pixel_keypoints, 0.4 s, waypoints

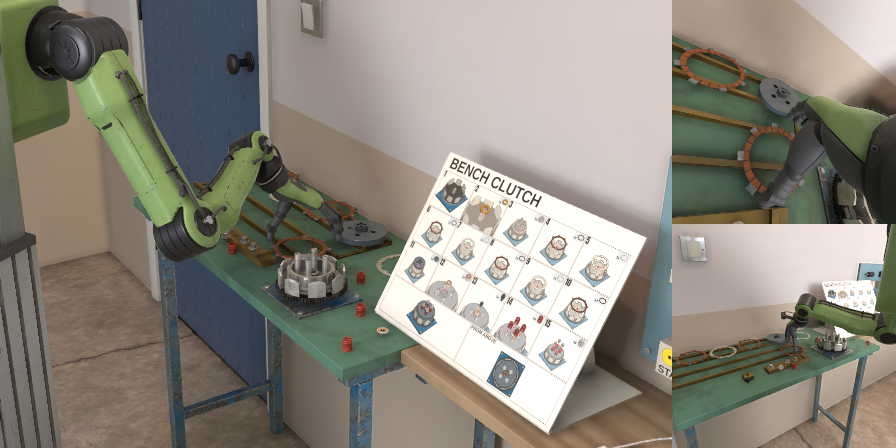R -67 24 1979, -1 91 41, 98 -7 19, 96, tips 15 -21 118, 21 115 119, 4 115 120, -12 116 117. Base. Camera 844, 1 -92 -40

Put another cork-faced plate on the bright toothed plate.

R466448503439532502494525504t500500500i500499500m500500500r500499500 B500500500
